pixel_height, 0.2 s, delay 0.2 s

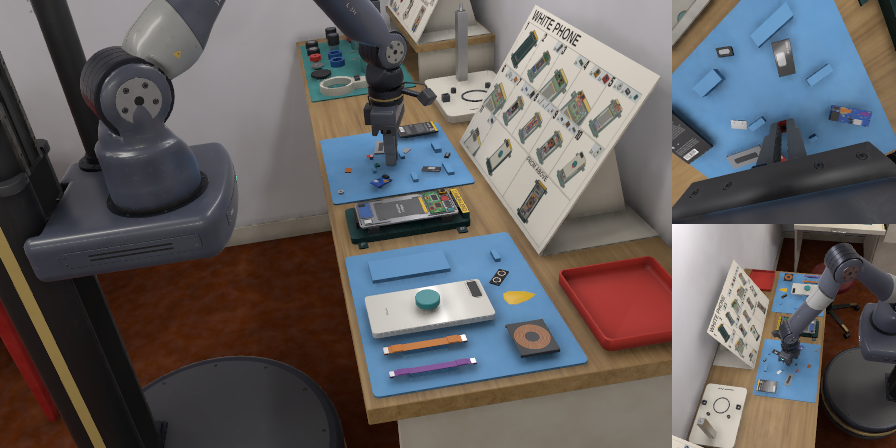R 46 572 1134, 1 100 1, -23 1 -97, 11. Base. Camera 593, -6 53 84, 99 12 0

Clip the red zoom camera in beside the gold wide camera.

R395143058500518500497 B500500500
